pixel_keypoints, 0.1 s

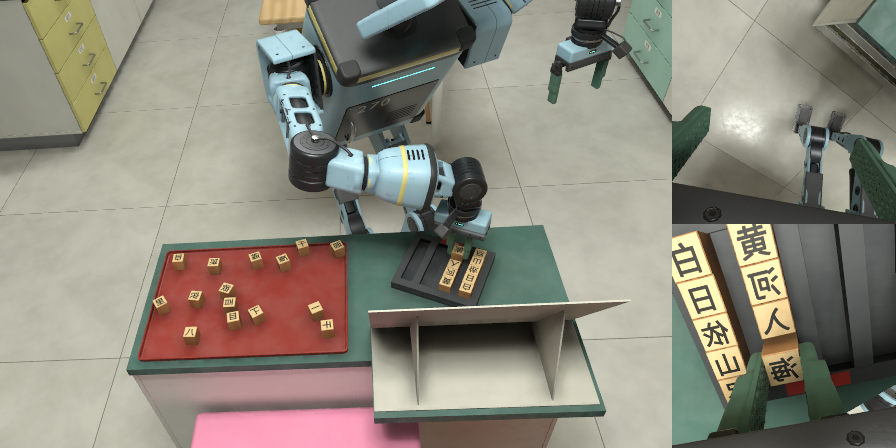R 274 59 1323, 7 70 71, -90 -26 35, 25. L 541 -304 1339, 8 70 71, -91 33 -23, 110. Base. Camera 1056, -8 -70 -71

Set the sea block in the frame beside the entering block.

R625483500625542503616538497 L747226500 B500500500
